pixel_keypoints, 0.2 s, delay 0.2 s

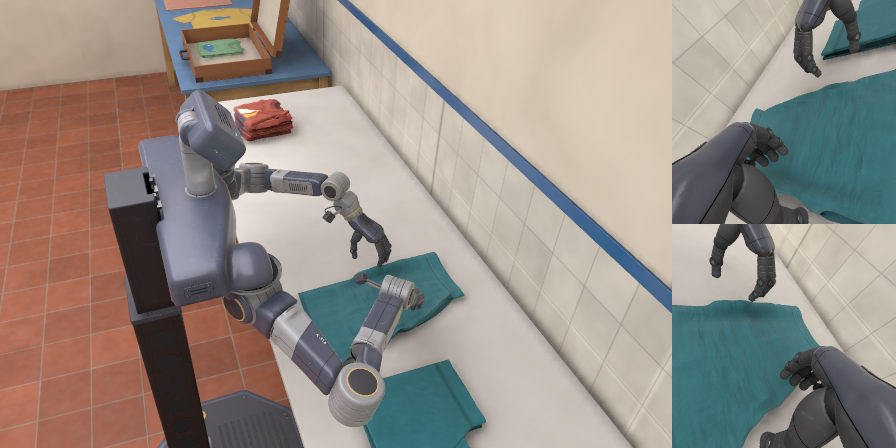R 163 237 1544, -7 74 67, 47 -57 67, 66, tips 15 6 124, 21 87 125, 4 87 125, -13 88 121, -28 90 109. L 93 101 1716, -1 84 54, -90 -24 36, 66, tips 15 -7 124, 21 -87 125, 4 -87 125, -13 -88 122, -27 -89 109. Base. Camera 1226, 1 -79 -62

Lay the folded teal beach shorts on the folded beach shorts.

R564587505548646507566615506t500498500i500502500m500502500r500502500l500503499 L532503499515551495546558500t500502500i500498500m500498500r500498500l500497499 B500500500
